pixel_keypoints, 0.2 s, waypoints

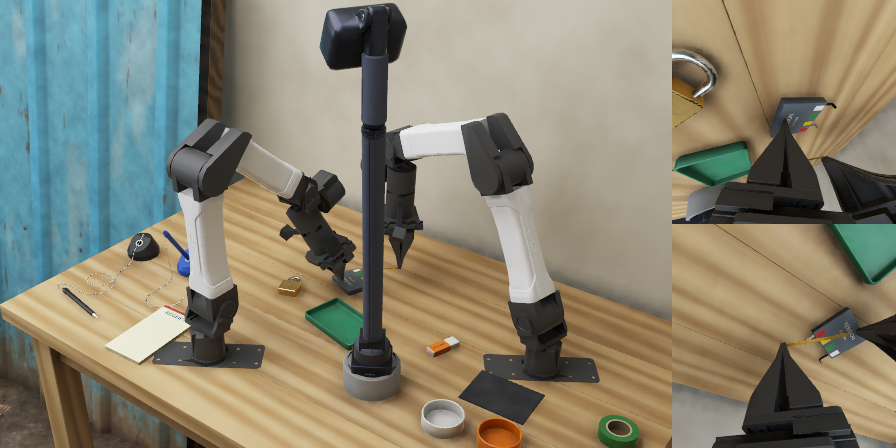R 128 78 1750, -2 88 48, -100 1 -6, 0. L 7 106 1785, 51 76 39, 73 -63 26, 0. Camera 984, 0 -87 -49

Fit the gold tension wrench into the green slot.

R567470521568546521559547520 L472510500
